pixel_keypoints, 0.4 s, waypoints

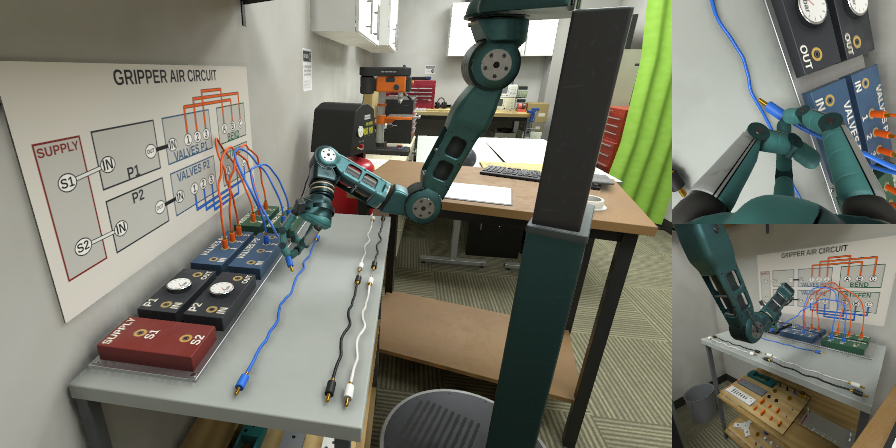R -110 71 950, -51 86 8, -53 -39 76, 15, tips 0 29 105, 6 4 149, -10 6 150. Base. Camera 1350, 0 -93 -36

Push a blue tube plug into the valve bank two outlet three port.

R485472547455528561449517546t500500501i483489486m512494493 B500500500
